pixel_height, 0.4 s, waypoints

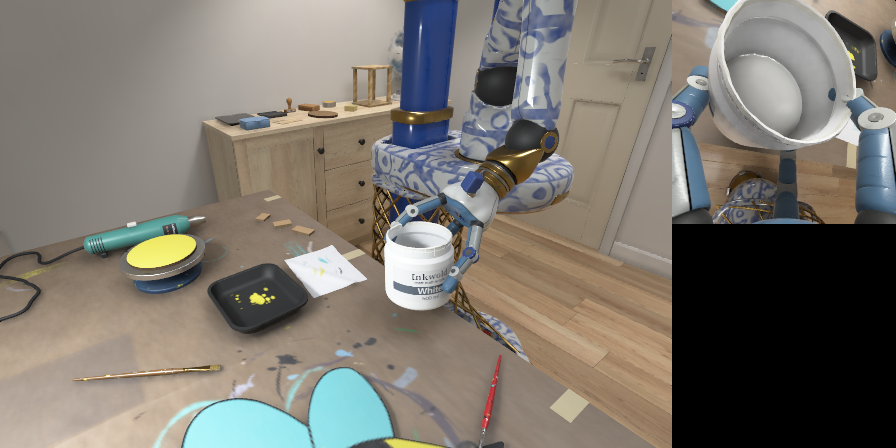R 121 309 490, -71 63 -32, -42 -1 91, 92, tips 0 -74 149, 40 32 152, -29 23 154. Camera 400, -1 45 89, 100 3 0

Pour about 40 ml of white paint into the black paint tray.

R383238122494497472485t500527504i490483499m505484498
